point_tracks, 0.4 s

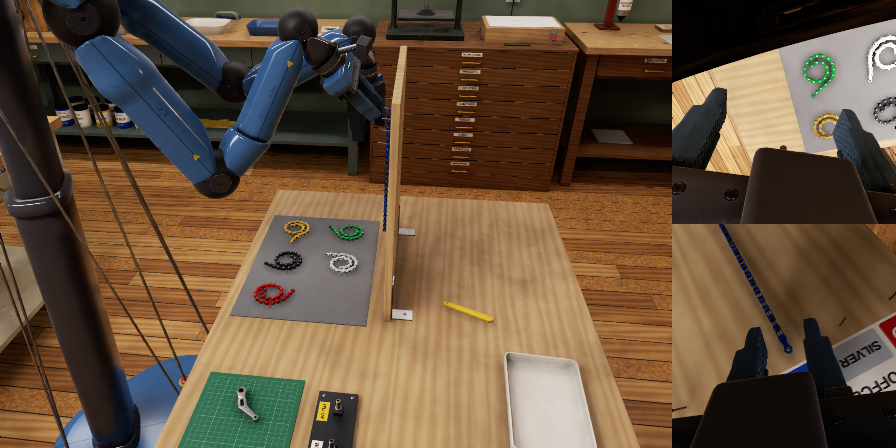R 77 -241 1159, 66 53 54, 12 -78 62, 34. L 80 -231 1361, 13 86 50, -55 48 -69, 94. Camera 1642, -1 -85 -52
0: (333.8, 66.1, 1.095)
1: (371.2, 114.3, 1.143)
2: (373.2, 97.3, 1.176)
10: (363.1, 78.4, 1.301)
11: (356.0, 136.2, 1.322)
12: (379.9, 119.0, 1.400)

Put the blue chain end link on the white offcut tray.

0: (345.5, 70.4, 1.099)
1: (382.2, 118.3, 1.146)
2: (384.0, 101.2, 1.180)
10: (363.2, 78.4, 1.301)
11: (356.1, 136.3, 1.322)
12: (380.0, 119.0, 1.400)
